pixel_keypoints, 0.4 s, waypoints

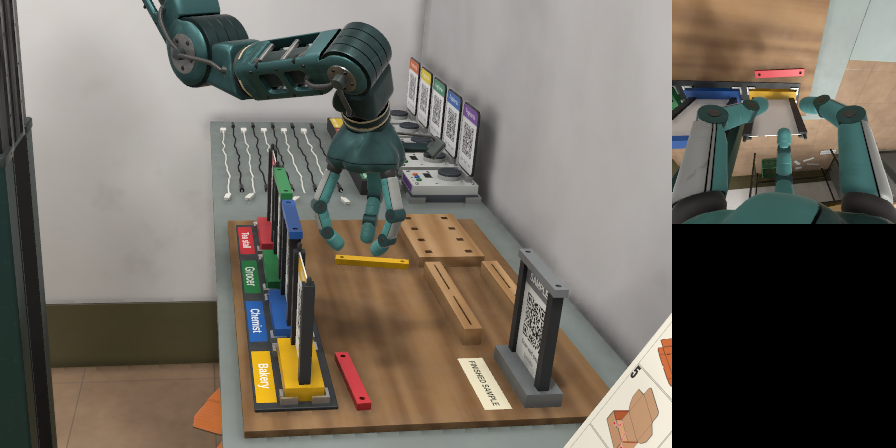R 32 19 1096, -5 97 26, -30 23 -92, 43, tips 0 -30 152, 26 15 152, -26 15 152. Base. Camera 633, 5 -93 -36

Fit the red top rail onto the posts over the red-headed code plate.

R546391483535514494522536490t500501500i500500500m500500500 B500500500
